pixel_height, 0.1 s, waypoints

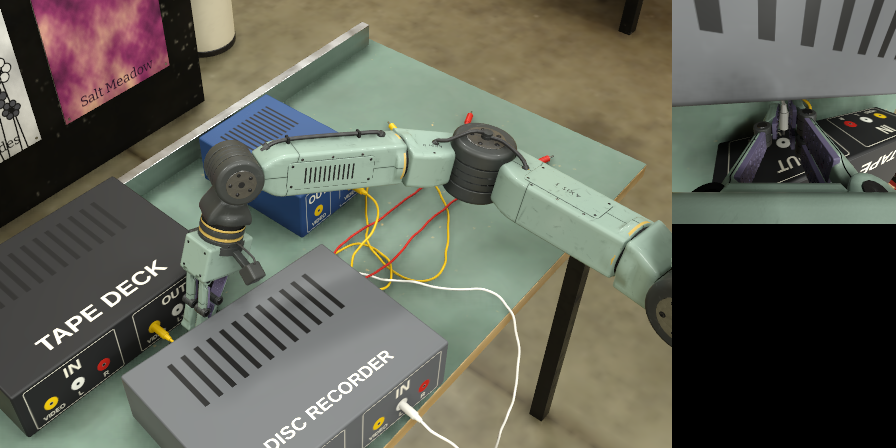R -207 989 813, -26 93 -28, -62 -38 -68, 11. Base. Camera 1038, -1 70 72, 100 1 0

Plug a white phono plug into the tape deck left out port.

R199317050500500500489 B500500500
